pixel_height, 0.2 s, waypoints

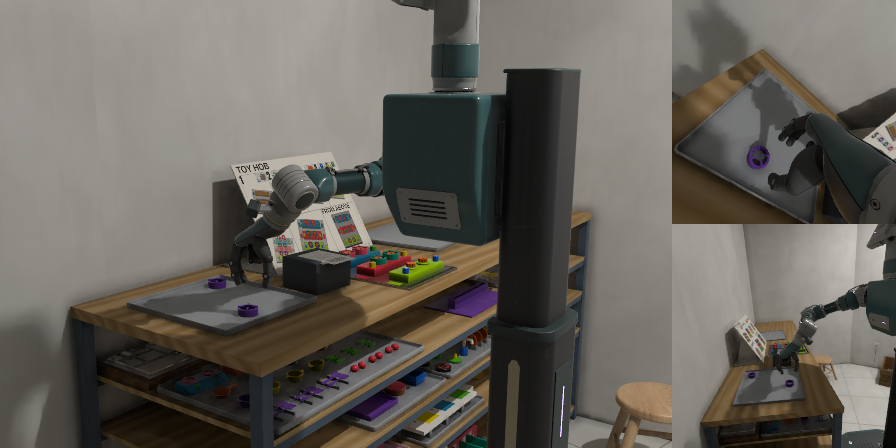R -170 410 1466, 2 100 0, -81 2 58, 51, tips 15 14 124, 24 80 126, 6 80 125, -10 40 66, -22 39 60. Base. Camera 484, 0 20 98, 100 0 0

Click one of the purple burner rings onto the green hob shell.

R246291052500500500501t500500500i500500500r500500500l500500500 B500500500
